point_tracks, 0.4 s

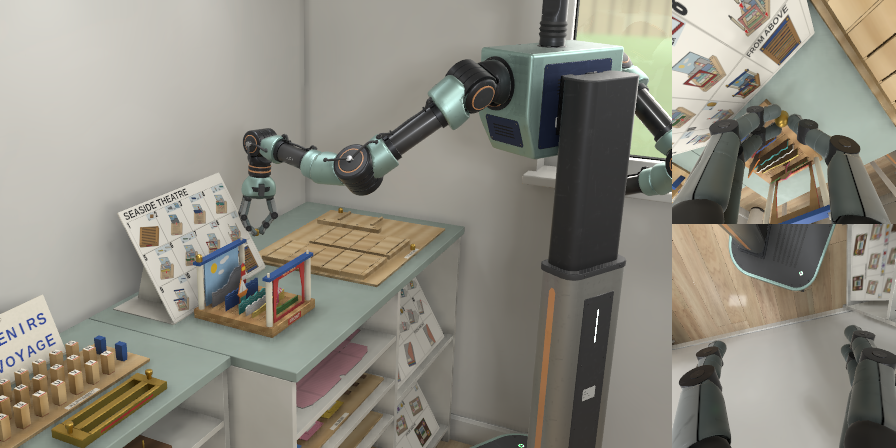R 710 137 2371, 0 95 32, -80 -20 57, 126, tips 0 -75 146, 12 74 147, -12 74 147. L -210 12 2198, -7 95 30, 96 -2 28, 6, tips 0 12 145, 12 -11 147, -12 -10 147. Base. Camera 882, 0 -95 -32
0: (586.6, 231.2, 2.332)
1: (607.4, 276.7, 2.329)
2: (558.2, 264.9, 2.412)
3: (0.000, -0.075, 0.146)
4: (0.012, 0.074, 0.147)
5: (-0.012, 0.074, 0.147)
10: (258.0, 184.2, 2.161)
11: (260.9, 227.6, 2.201)
12: (251.4, 227.8, 2.194)
13: (0.000, 0.012, 0.145)
14: (0.012, -0.011, 0.147)
15: (-0.012, -0.010, 0.147)
base: (0.000, 0.000, 0.000)

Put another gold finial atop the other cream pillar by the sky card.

0: (586.7, 231.2, 2.332)
1: (607.5, 276.7, 2.328)
2: (558.2, 264.9, 2.412)
10: (243.6, 173.1, 2.098)
11: (245.8, 218.0, 2.137)
12: (238.1, 217.6, 2.136)
13: (0.000, 0.005, 0.143)
14: (0.012, -0.006, 0.145)
15: (-0.012, -0.006, 0.146)
